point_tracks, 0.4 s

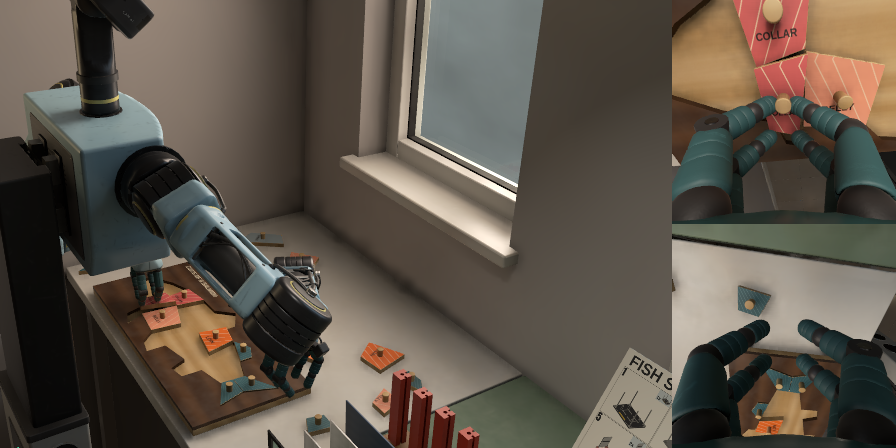R -79 285 1505, -3 89 45, -76 27 -59, 23, tips 19 -20 131, 19 20 131, -19 20 131, -19 -20 131. L -428 163 1888, -3 90 44, 42 41 -81, 8, tips 18 11 130, 19 -13 130, -19 -14 132, -19 15 131. Base. Camera 1872, 3 -90 -44
0: (292.1, 324.5, 1.452)
1: (301.1, 375.4, 1.518)
2: (282.1, 384.5, 1.492)
3: (0.019, -0.020, 0.131)
4: (0.019, 0.020, 0.131)
5: (-0.019, 0.020, 0.131)
6: (-0.019, -0.020, 0.131)
10: (143.4, 247.8, 1.835)
11: (148.7, 297.4, 1.877)
12: (145.8, 291.5, 1.899)
13: (0.018, 0.011, 0.130)
14: (0.019, -0.013, 0.130)
15: (-0.019, -0.014, 0.132)
16: (-0.019, 0.015, 0.131)
base: (0.000, 0.000, 0.000)

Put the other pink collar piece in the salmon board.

0: (292.1, 324.6, 1.451)
1: (301.0, 375.5, 1.518)
2: (282.1, 384.6, 1.492)
10: (143.4, 247.4, 1.832)
11: (148.7, 296.1, 1.877)
12: (145.9, 292.0, 1.893)
13: (0.019, 0.003, 0.128)
14: (0.019, -0.001, 0.126)
15: (-0.019, 0.001, 0.126)
16: (-0.019, 0.001, 0.125)
